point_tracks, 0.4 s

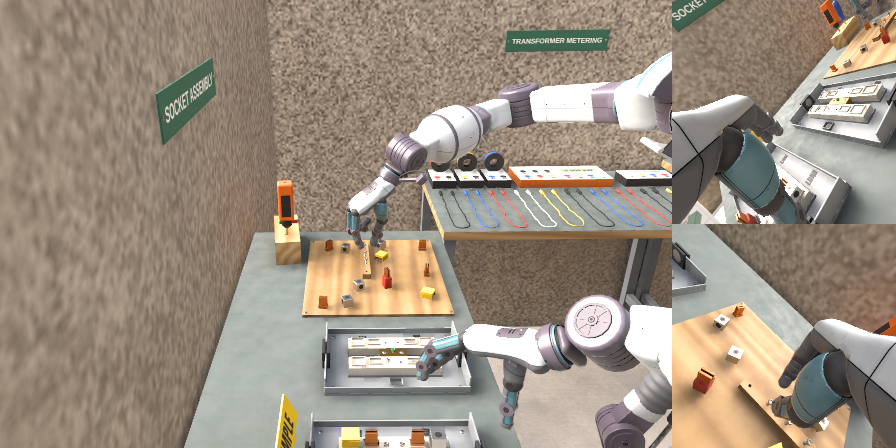R 83 45 1479, 2 91 41, -96 14 -26, 5, tips 21 40 153, 24 77 155, 9 55 93. L 212 272 899, -30 84 45, 80 48 -36, 119, tips 21 14 152, 30 -130 154, 6 -130 154. Base. Camera 1592, -1 -91 -41
0: (366.2, 197.9, 1.430)
1: (370.6, 239.2, 1.482)
2: (361.7, 240.6, 1.476)
3: (0.021, 0.040, 0.153)
4: (0.024, 0.077, 0.155)
5: (0.009, 0.055, 0.093)
10: (498.0, 335.3, 0.845)
11: (505.3, 416.7, 0.874)
12: (429.0, 366.6, 0.924)
13: (0.021, 0.014, 0.152)
14: (0.030, -0.130, 0.154)
15: (0.006, -0.130, 0.154)
base: (0.000, 0.000, 0.000)

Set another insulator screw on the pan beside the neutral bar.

0: (365.6, 199.0, 1.441)
1: (370.1, 239.9, 1.494)
2: (361.1, 241.2, 1.488)
3: (0.021, 0.041, 0.153)
4: (0.023, 0.076, 0.155)
5: (0.009, 0.055, 0.092)
10: (497.7, 336.0, 0.845)
11: (505.2, 417.4, 0.874)
12: (428.8, 367.4, 0.924)
